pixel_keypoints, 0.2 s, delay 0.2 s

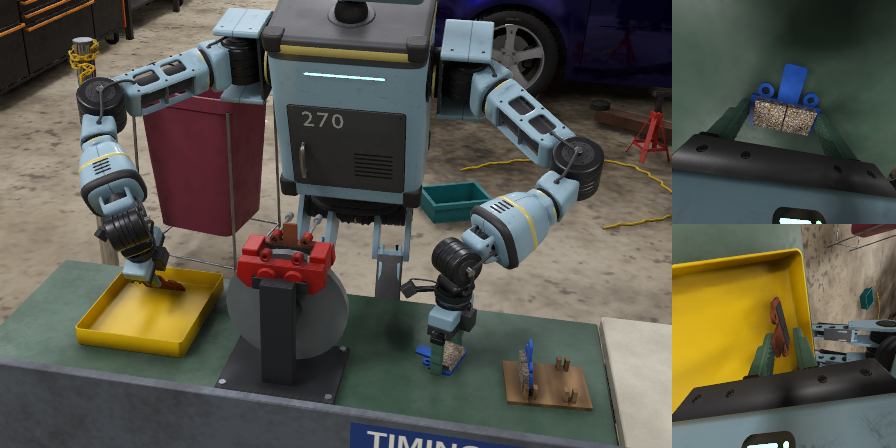R -376 106 1661, 8 47 88, 16 -88 45, 26. L 213 253 1522, -2 89 46, 50 -39 77, 90. Base. Camera 932, 2 -89 -46

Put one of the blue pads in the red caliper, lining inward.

R301539478315595479323560481 L615593490619653489599693493 B500500500
